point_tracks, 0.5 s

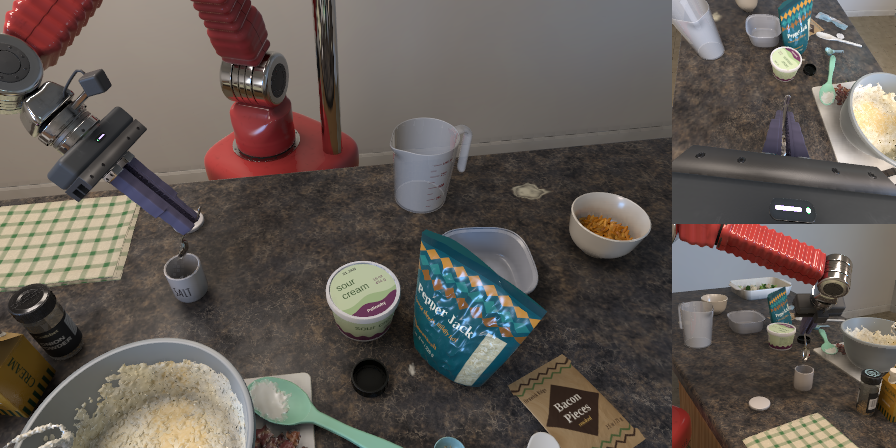R -213 -5 679, 67 63 40, -24 69 -69, 7. Camera 1547, -5 -71 -70
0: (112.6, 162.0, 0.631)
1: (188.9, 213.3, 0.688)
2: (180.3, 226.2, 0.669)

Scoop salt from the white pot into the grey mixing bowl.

0: (109.9, 165.8, 0.640)
1: (185.9, 216.5, 0.691)
2: (179.5, 226.1, 0.678)
